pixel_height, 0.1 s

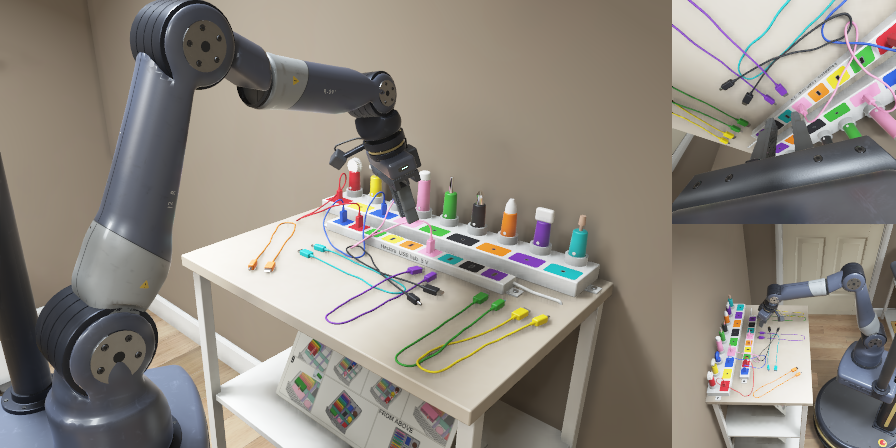R 125 358 947, 32 94 10, -29 0 96, 23. Base. Camera 481, 0 37 93, 100 0 0

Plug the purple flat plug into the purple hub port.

R406220110504484490500 B500500500
